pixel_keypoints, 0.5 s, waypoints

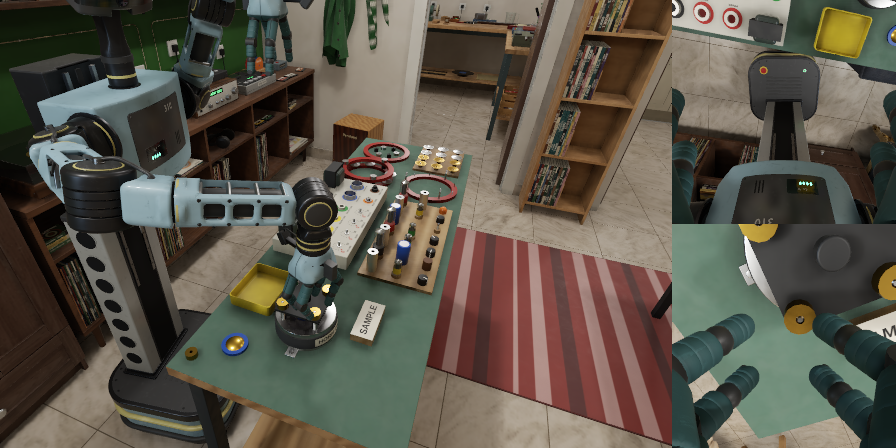R -45 150 743, -4 83 56, 69 -38 62, 33, tips 18 -25 131, 19 24 131, -19 24 131, -19 -24 131. L -134 -337 800, -3 83 56, -19 55 -82, 112, tips 19 66 131, 19 -66 131, -19 -66 131, -19 66 131. Base. Camera 680, 3 -83 -56

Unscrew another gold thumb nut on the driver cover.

R483566529471645529495626524t500500500i500501500m500500500r500500500 L431157499 B500500500
